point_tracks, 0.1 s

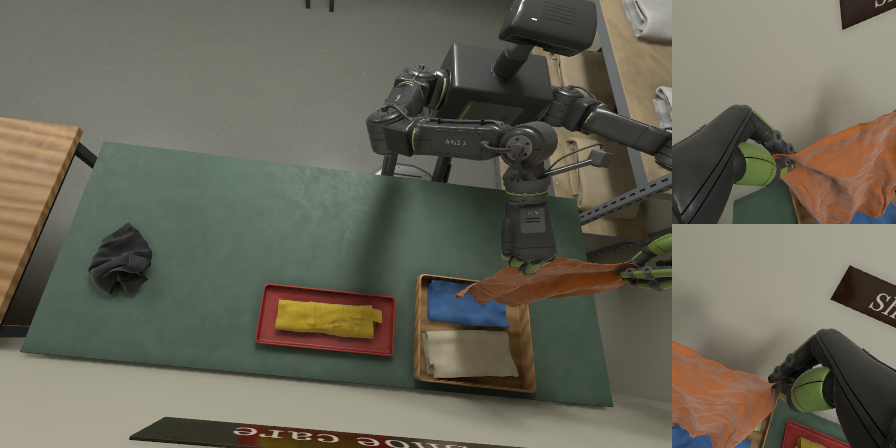R 349 73 589, 23 57 79, -8 82 -57, 0, tips 15 41 124, 25 49 125, 6 45 125, -10 43 56, -22 42 51. L 552 94 606, -45 49 75, 8 -81 58, 0, tips 14 -43 124, 24 -48 125, 6 -50 126, -10 -43 56, -22 -42 51. Base. Camera 1005, 8 -33 -94
0: (543.2, 225.8, 0.494)
1: (523.4, 257.6, 0.595)
2: (526.1, 267.3, 0.584)
3: (0.015, 0.041, 0.124)
4: (0.025, 0.049, 0.125)
5: (0.006, 0.045, 0.125)
6: (-0.010, 0.043, 0.056)
7: (-0.022, 0.042, 0.051)
10: (710.9, 244.9, 0.516)
11: (624.4, 268.0, 0.612)
12: (629.1, 277.5, 0.600)
13: (0.014, -0.043, 0.124)
14: (0.024, -0.048, 0.125)
15: (0.006, -0.050, 0.126)
16: (-0.010, -0.043, 0.056)
17: (-0.022, -0.042, 0.051)
base: (0.000, 0.000, 0.000)

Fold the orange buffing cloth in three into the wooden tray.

0: (539.9, 242.8, 0.497)
1: (520.6, 270.2, 0.599)
2: (523.0, 280.2, 0.588)
3: (0.021, 0.080, 0.101)
4: (0.018, 0.030, 0.115)
5: (0.003, 0.028, 0.113)
7: (-0.021, 0.041, 0.051)
10: (708.1, 260.9, 0.517)
11: (621.4, 279.7, 0.614)
12: (625.7, 289.5, 0.603)
13: (0.021, -0.083, 0.101)
14: (0.017, -0.029, 0.116)
15: (0.004, -0.030, 0.113)
16: (-0.010, -0.044, 0.056)
17: (-0.021, -0.041, 0.052)
